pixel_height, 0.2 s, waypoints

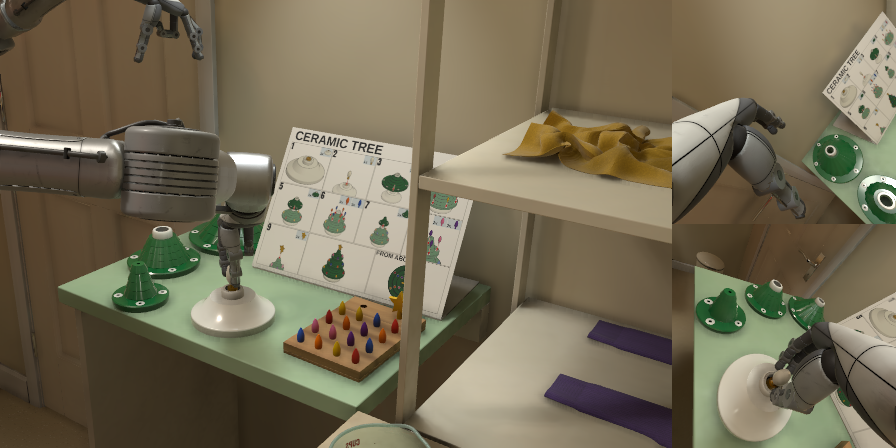R -166 565 1213, 0 100 -1, -25 1 97, 27, tips 15 29 134, 26 72 136, 7 72 136, -11 43 72. L -329 246 1555, 0 100 0, -82 0 -57, 104, tips 9 10 133, 26 -112 135, 6 -113 135, -11 -44 72. Base. Camera 655, 1 36 93, 100 -2 0

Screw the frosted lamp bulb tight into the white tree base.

R232271091501461500501t500499500m500500500r500500499 L168054409t500500500i500500500r500500500 B500500500
